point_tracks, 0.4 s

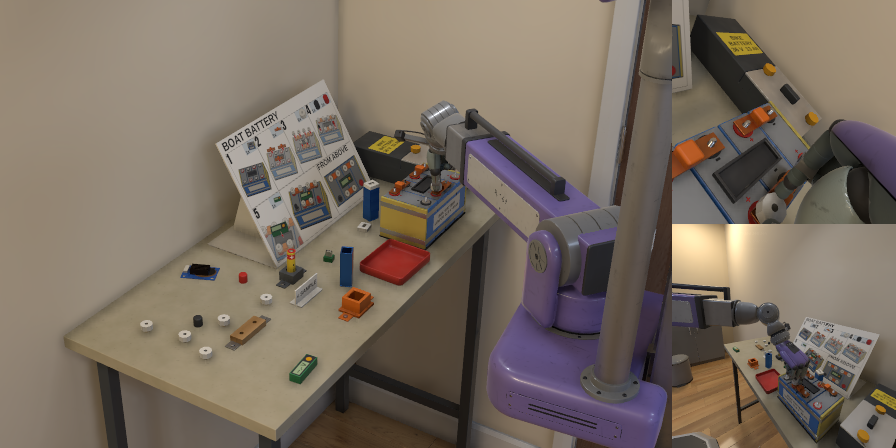R 227 -95 2364, -1 86 50, 26 -48 84, 3, tips 14 30 122, 15 64 122, 7 32 72, -8 28 65, -17 31 57. Base. Camera 1245, 0 -86 -50
0: (439.5, 132.1, 2.303)
1: (435.3, 183.1, 2.354)
2: (437.1, 178.5, 2.373)
3: (0.014, 0.030, 0.122)
4: (0.015, 0.064, 0.122)
5: (0.007, 0.032, 0.072)
6: (-0.008, 0.028, 0.065)
7: (-0.017, 0.031, 0.057)
base: (0.000, 0.000, 0.000)

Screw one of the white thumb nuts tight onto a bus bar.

0: (438.4, 132.2, 2.304)
1: (431.7, 181.5, 2.361)
2: (439.8, 180.0, 2.367)
3: (0.018, 0.044, 0.117)
4: (0.017, 0.052, 0.120)
5: (0.007, 0.032, 0.071)
6: (-0.008, 0.029, 0.063)
